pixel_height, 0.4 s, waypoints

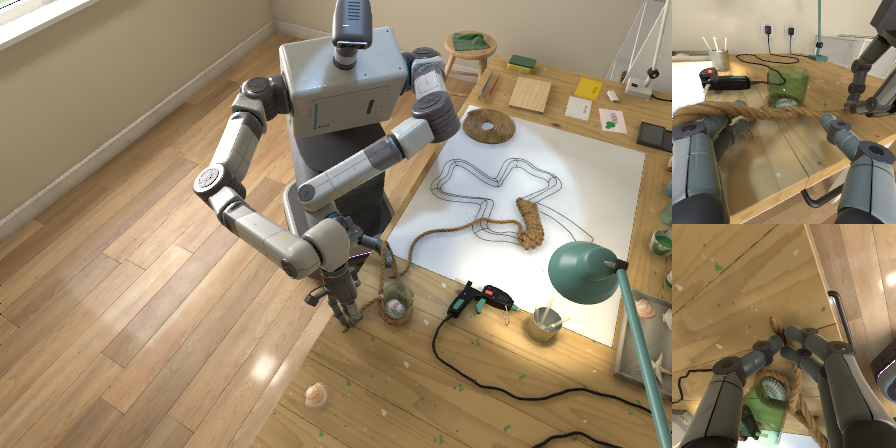R -1 903 451, 18 95 -26, -58 32 75, 0, tips 0 -10 146, 12 9 148, -12 3 145. L 57 894 577, 57 18 -80, -82 0 -58, 80, tips 0 49 145, 12 -48 147, -12 -48 147. Camera 945, -3 77 63, 100 4 0

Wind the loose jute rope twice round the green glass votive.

R354328033496493500500t500506498i500493498m500500500 L371270051500500500499t500501500i500501500m500500500
